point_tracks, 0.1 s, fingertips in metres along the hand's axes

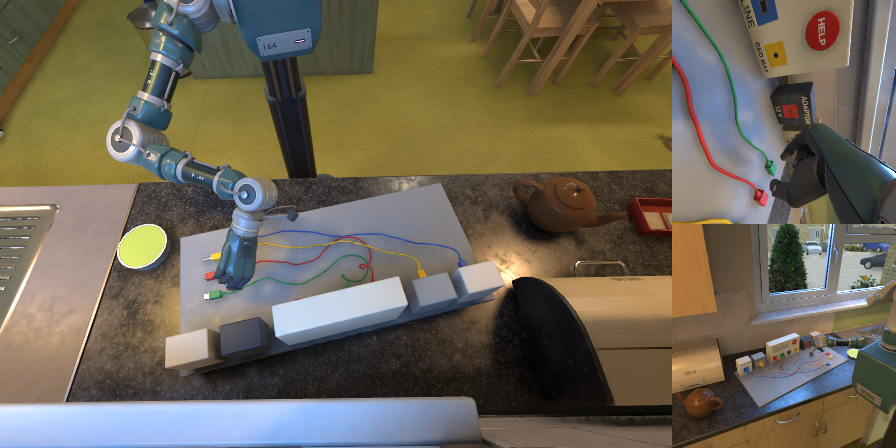R -251 124 729, -61 49 62, 22 86 -45, 17, tips 15 24 125, 15 70 125, 6 43 74, -10 40 66, -22 39 60. Base. Camera 769, -3 -46 -89
0: (251.1, 253.8, 0.654)
1: (228.1, 268.0, 0.737)
2: (229.2, 282.8, 0.720)
3 thumb: (0.015, 0.024, 0.125)
4 index: (0.015, 0.070, 0.125)
5 middle: (0.006, 0.043, 0.074)
6 ring: (-0.010, 0.040, 0.066)
7 little: (-0.022, 0.039, 0.060)
base: (0.000, 0.000, 0.000)

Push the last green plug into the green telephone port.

0: (251.1, 254.5, 0.657)
1: (228.3, 268.7, 0.740)
2: (229.4, 283.3, 0.724)
3 thumb: (0.014, 0.024, 0.124)
4 index: (0.015, 0.069, 0.125)
5 middle: (0.006, 0.044, 0.074)
7 little: (-0.021, 0.039, 0.060)
